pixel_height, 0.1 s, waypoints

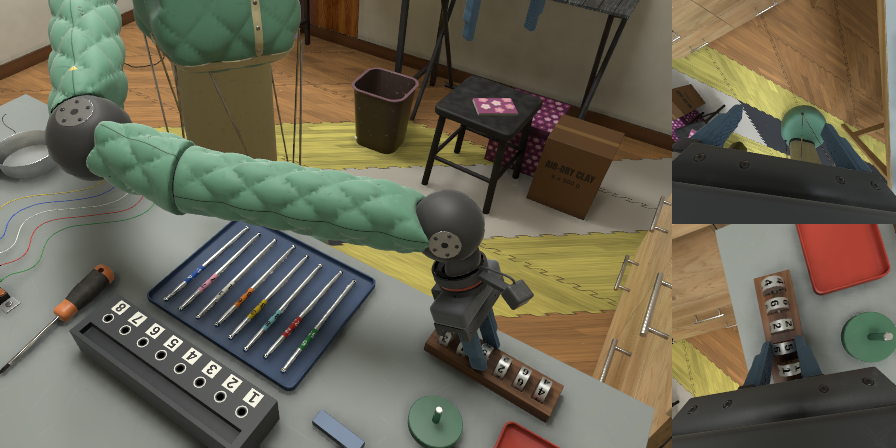R 216 634 399, 36 90 -26, -59 0 -81, 31. L 280 378 858, 0 100 0, -94 0 -34, 110. Camera 669, 1 70 71, 100 -2 0

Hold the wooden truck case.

R484349035500500500490 L500026291500500500500
